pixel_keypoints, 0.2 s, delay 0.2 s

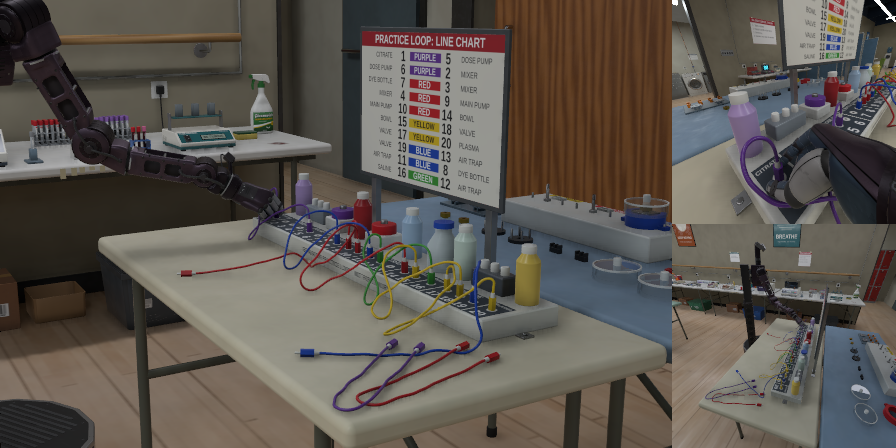R -152 -31 2233, 41 55 73, 85 6 -53, 10, tips 13 23 104, 13 56 105, 5 36 60, -8 34 54, -18 33 48. Base. Camera 526, 0 -97 -22

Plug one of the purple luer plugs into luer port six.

R399407483418450484430451482t500497500i500502500m500500502r500500501l500500501 B500500500
